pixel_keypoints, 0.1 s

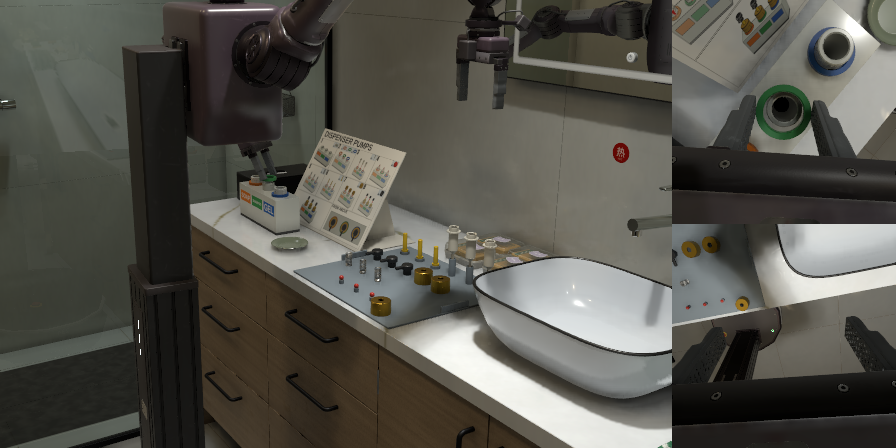R 282 -247 1658, 0 96 29, 44 26 -86, 110. L -205 -150 2525, 38 92 9, -41 26 -87, 50. Base. Camera 746, 0 -96 -29

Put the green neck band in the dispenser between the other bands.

R645219500 L416369499426428501437420498 B500500500
